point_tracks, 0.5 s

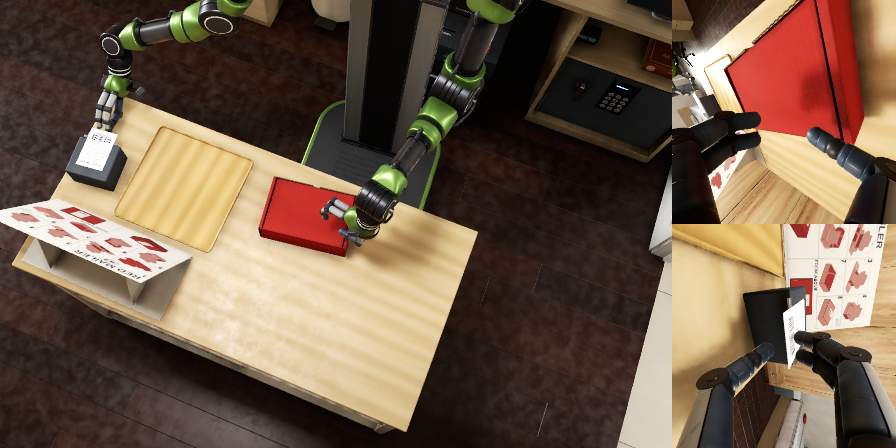R -636 -274 1882, -27 96 2, -8 0 -100, 22, tips 0 -20 145, 12 19 146, -12 20 146. L -8 -3 1751, -61 0 79, 54 73 42, 45, tips 0 31 129, 12 -30 130, -12 -30 131. Base. Camera 2548, 1 -32 -95
0: (117.4, 82.5, 1.879)
1: (109.4, 125.4, 1.903)
2: (103.1, 123.2, 1.861)
3: (0.000, -0.020, 0.145)
4: (0.012, 0.019, 0.146)
5: (-0.012, 0.020, 0.146)
10: (361.7, 222.0, 1.656)
11: (338.7, 230.9, 1.765)
12: (325.1, 212.7, 1.737)
13: (0.000, 0.031, 0.129)
14: (0.012, -0.030, 0.130)
15: (-0.012, -0.030, 0.131)
base: (0.000, 0.000, 0.000)

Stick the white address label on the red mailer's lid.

0: (114.5, 88.6, 1.873)
1: (106.4, 131.6, 1.897)
2: (100.1, 129.6, 1.856)
3: (0.000, -0.020, 0.146)
4: (0.012, 0.018, 0.146)
5: (-0.012, 0.019, 0.147)
10: (361.6, 221.9, 1.656)
11: (338.7, 230.8, 1.765)
12: (325.1, 212.6, 1.738)
13: (0.000, 0.032, 0.129)
14: (0.012, -0.031, 0.130)
